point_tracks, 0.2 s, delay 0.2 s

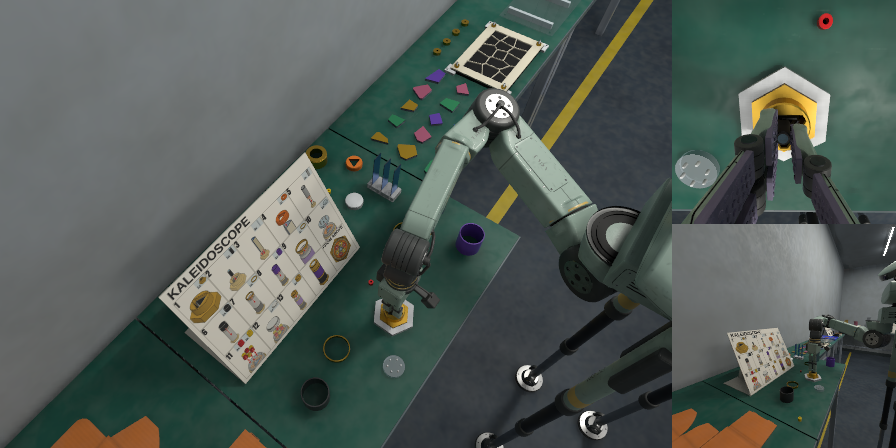R 132 179 1091, 3 52 85, 60 -69 40, 10. Base. Camera 1088, -3 -52 -85
0: (398.9, 281.1, 0.989)
1: (390.7, 309.1, 1.085)
2: (398.1, 299.0, 1.097)
base: (0.000, 0.000, 0.000)

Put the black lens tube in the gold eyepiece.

0: (398.6, 282.9, 0.996)
1: (390.7, 310.2, 1.093)
2: (397.5, 300.9, 1.104)
